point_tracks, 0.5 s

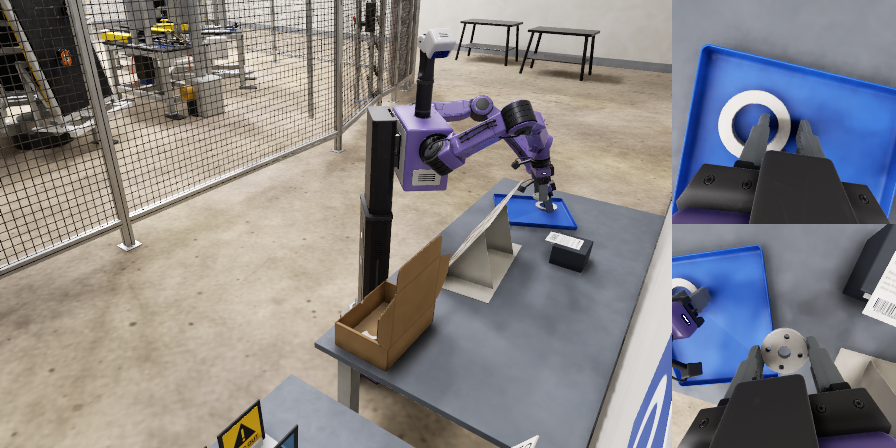R 789 -114 1882, 20 87 45, -10 47 -88, 57. L 914 -72 2099, 40 83 39, -14 47 -87, 36. Base. Camera 1733, 0 -88 -47
0: (539.3, 164.7, 1.829)
1: (537.2, 189.4, 1.916)
2: (542.5, 197.7, 1.848)
10: (541.0, 182.3, 2.052)
11: (549.4, 209.3, 2.074)
12: (546.2, 203.5, 2.123)
base: (0.000, 0.000, 0.000)

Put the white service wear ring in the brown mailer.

0: (539.3, 164.6, 1.828)
1: (537.5, 189.9, 1.911)
2: (542.2, 197.2, 1.853)
10: (541.0, 182.4, 2.053)
11: (548.4, 207.5, 2.090)
12: (547.2, 205.4, 2.108)
